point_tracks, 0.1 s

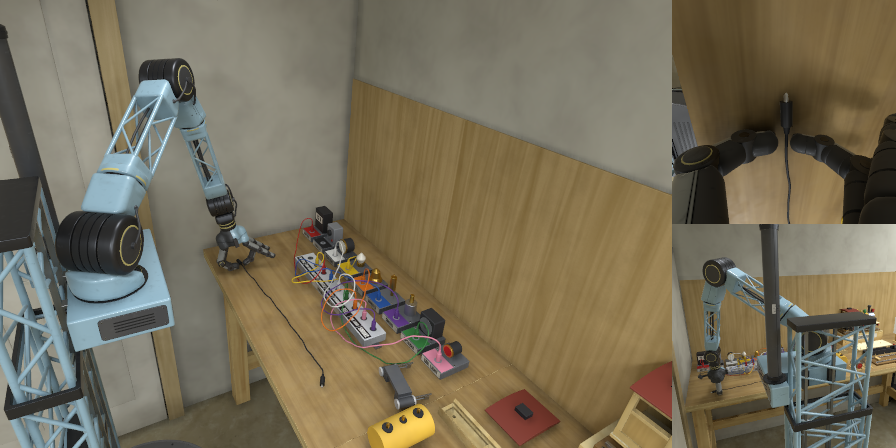R -361 159 1700, 16 84 52, 86 -37 34, 13, tips 0 -19 157, 30 121 161, 0 17 159, -30 120 162. Base. Camera 973, 5 -88 -47
0: (231.7, 238.9, 1.638)
1: (236.4, 266.5, 1.694)
2: (244.5, 263.0, 1.705)
3: (0.000, -0.019, 0.157)
4: (0.030, 0.121, 0.161)
5: (0.000, 0.017, 0.159)
6: (-0.030, 0.120, 0.162)
base: (0.000, 0.000, 0.000)

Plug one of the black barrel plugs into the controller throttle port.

0: (231.7, 238.9, 1.638)
1: (236.0, 266.7, 1.693)
2: (245.0, 262.8, 1.706)
3: (0.000, -0.021, 0.158)
4: (0.030, 0.124, 0.157)
5: (0.000, 0.019, 0.160)
6: (-0.030, 0.125, 0.157)
